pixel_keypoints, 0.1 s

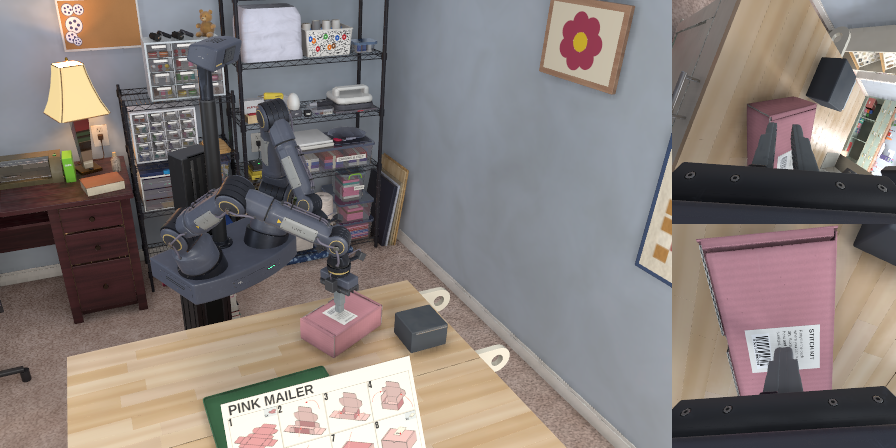R 11 248 1747, 2 90 44, 73 29 -62, 0. L 24 130 1878, 50 87 -8, 54 -38 -75, 16. Base. Camera 1120, 1 -89 -46

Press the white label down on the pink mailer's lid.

R502576504499625505506631502 L490506506512551507505557506 B500500500
